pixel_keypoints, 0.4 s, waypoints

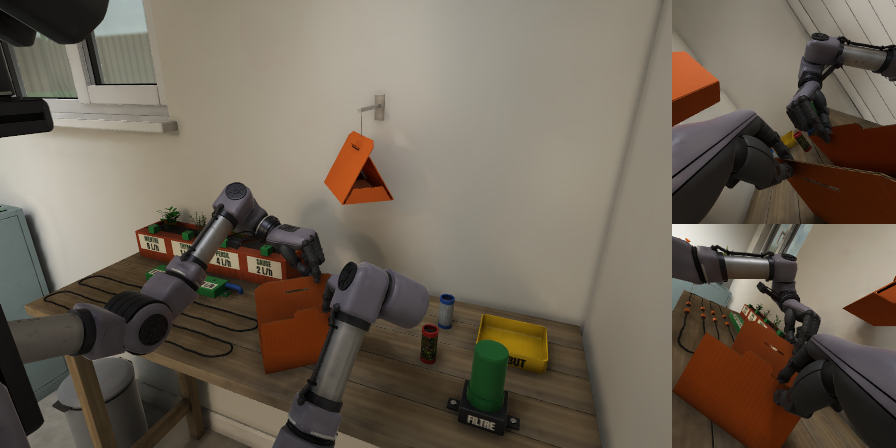R -9 180 782, -28 71 65, -35 -70 62, 0, tips 15 40 124, 21 55 126, 5 44 66, -12 41 59, -27 38 54. L -47 116 861, 47 88 9, -78 36 51, 0, tips 13 -43 124, 21 -54 125, 5 -44 68, -12 -41 59, -27 -38 54. Base. Camera 549, -2 -93 -36

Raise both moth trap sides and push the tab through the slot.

R511580506495643505492630505t501504499i499493497m500500499r500500500l500500500 L452508497474583498483578495t503494499i499506498m500500498r500499499l500500499
